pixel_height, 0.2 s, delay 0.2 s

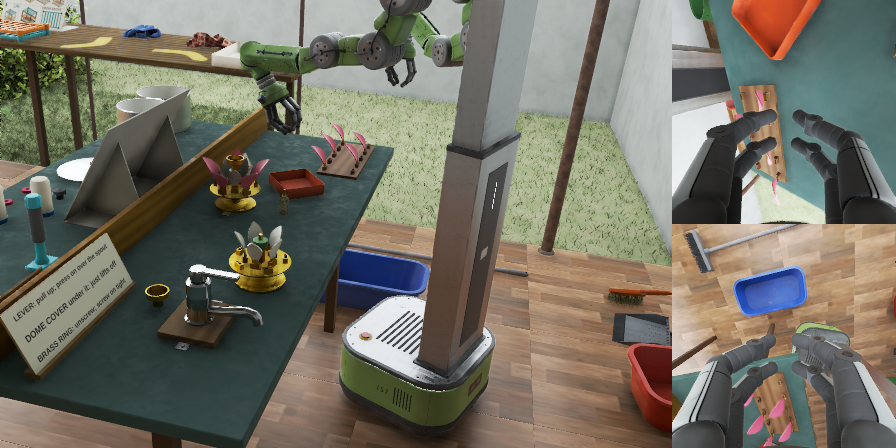R 275 586 2458, 1 100 0, 91 0 -42, 16, tips 18 -16 146, 18 16 146, -18 17 147, -18 -16 146. L -107 663 2074, 51 84 -16, -78 54 32, 17, tips 19 17 146, 18 -16 146, -18 -16 147, -18 17 146. Base. Camera 796, 3 43 90, 100 -6 0

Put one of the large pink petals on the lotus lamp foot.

R399081210500500500501t500500500i500500500m500500500r500500500 L311127110497489496501t500500500i500500500m500500500r500500500 B500500500
